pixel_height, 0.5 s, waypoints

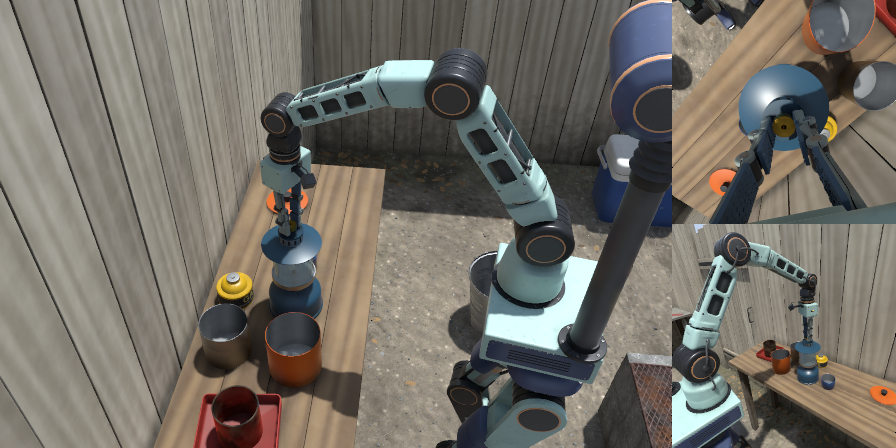R -108 954 1058, 0 100 0, -61 0 -80, 26. Base. Camera 1236, 0 67 74, 100 1 0

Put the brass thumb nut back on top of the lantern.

R289221282500563500492 B500500500
